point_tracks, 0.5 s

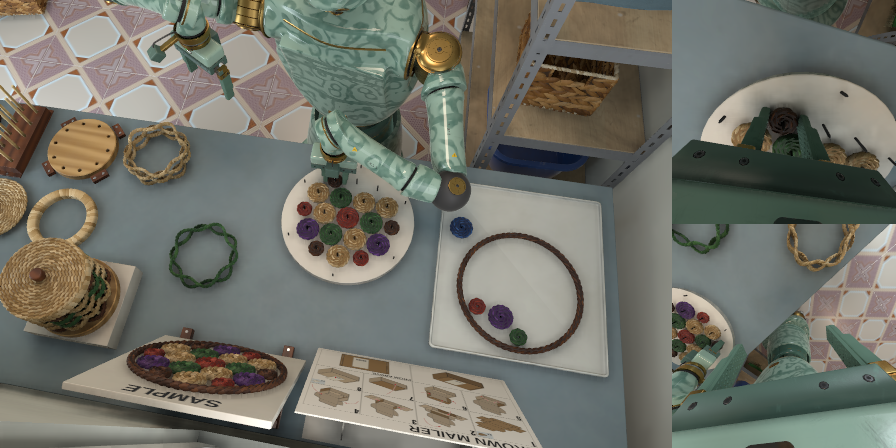R -280 -322 1083, 1 41 91, -75 -60 28, 110. L -1 -120 1260, 1 41 91, 99 15 -8, 39. Base. Camera 1140, -1 -40 -92
0: (194.4, 37.8, 0.974)
1: (229.6, 93.6, 1.065)
2: (189.7, 63.7, 1.101)
10: (333.9, 151.6, 1.151)
11: (345.7, 178.5, 1.258)
12: (323.3, 175.2, 1.263)
base: (0.000, 0.000, 0.000)

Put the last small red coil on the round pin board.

0: (194.4, 37.9, 0.974)
1: (229.6, 93.7, 1.065)
2: (189.7, 63.8, 1.101)
10: (334.0, 151.1, 1.148)
11: (348.6, 178.5, 1.255)
12: (320.5, 174.4, 1.261)
